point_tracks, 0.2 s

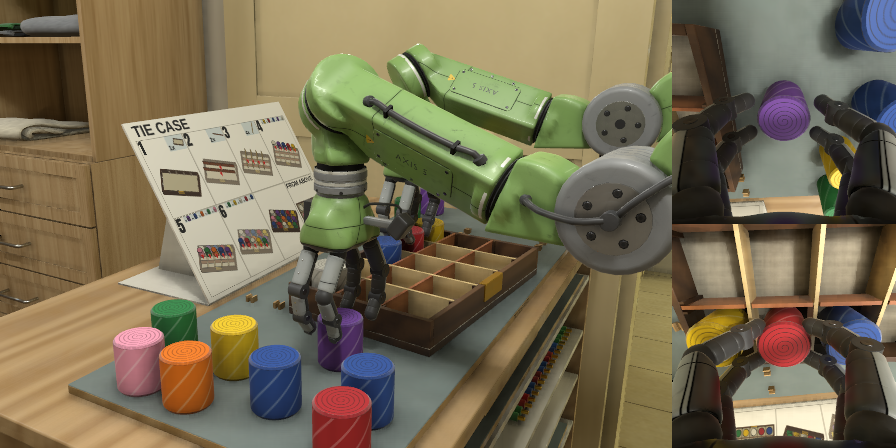R 119 12 1075, -1 96 28, -60 22 -77, 33, tips 19 -24 145, 18 25 146, -18 26 145, -18 -26 146. L 6 108 767, 1 96 27, -59 22 -77, 57, tips 18 36 147, 18 -36 147, -18 -36 146, -18 36 147. Base. Camera 386, 0 -96 -27
0: (410.6, 158.3, 1.041)
1: (415.3, 226.4, 1.095)
2: (398.9, 233.7, 1.054)
3: (0.019, -0.024, 0.145)
4: (0.018, 0.025, 0.146)
5: (-0.018, 0.026, 0.145)
6: (-0.018, -0.026, 0.146)
10: (339.7, 216.4, 0.734)
11: (320.3, 325.7, 0.738)
12: (358.4, 304.1, 0.797)
13: (0.018, 0.036, 0.147)
14: (0.018, -0.036, 0.147)
15: (-0.018, -0.036, 0.146)
16: (-0.018, 0.036, 0.147)
base: (0.000, 0.000, 0.000)

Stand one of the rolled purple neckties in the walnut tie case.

0: (410.9, 159.5, 1.042)
1: (413.2, 228.5, 1.090)
2: (401.4, 233.8, 1.061)
3: (0.018, 0.003, 0.133)
4: (0.018, -0.014, 0.126)
5: (-0.018, -0.014, 0.125)
6: (-0.018, 0.014, 0.125)
10: (340.0, 216.0, 0.734)
11: (320.3, 325.4, 0.737)
12: (358.8, 303.7, 0.797)
14: (0.018, -0.037, 0.147)
15: (-0.018, -0.037, 0.147)
